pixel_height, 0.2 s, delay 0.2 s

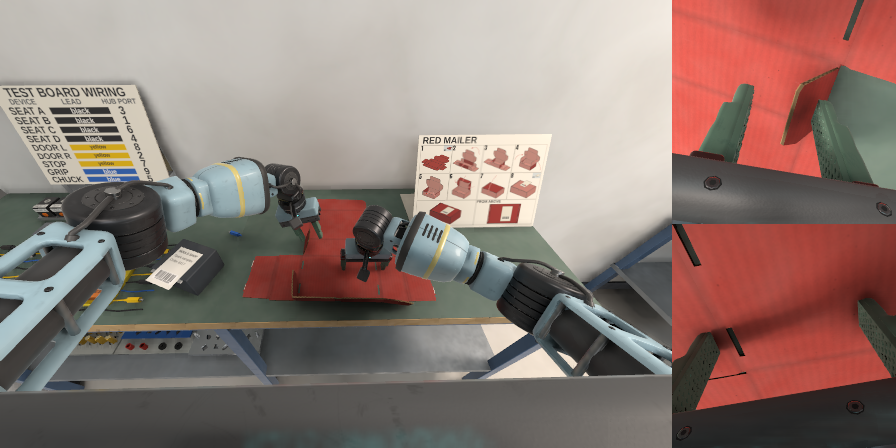R 80 572 403, 0 98 19, -100 0 -1, 104. L -75 522 477, 27 96 0, -96 27 1, 45. Base. Head -1 45. Camera 589, 0 70 71, 100 0 0

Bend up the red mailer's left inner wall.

R363268000499500501501 L279237086500501514500 B500500500 E499500
